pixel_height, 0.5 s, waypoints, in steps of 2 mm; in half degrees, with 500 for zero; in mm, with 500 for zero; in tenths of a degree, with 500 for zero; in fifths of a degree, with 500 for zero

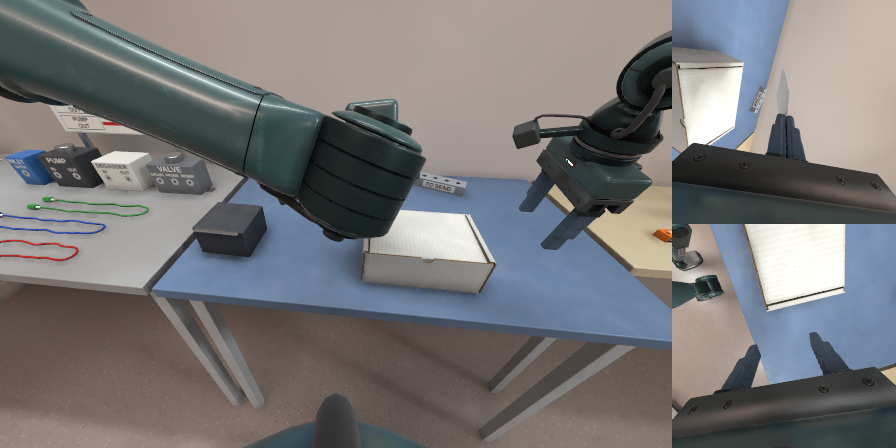R 319 227 304, 2 99 17, 10 -17 98, 69. L 60 133 326, 22 32 92, -6 -94 34, 0. Base. Head 0 37. Camera 1251, 0 60 80, 100 0 0

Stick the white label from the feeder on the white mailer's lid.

R540221512500500500500 L423210509513536501499 B500500500
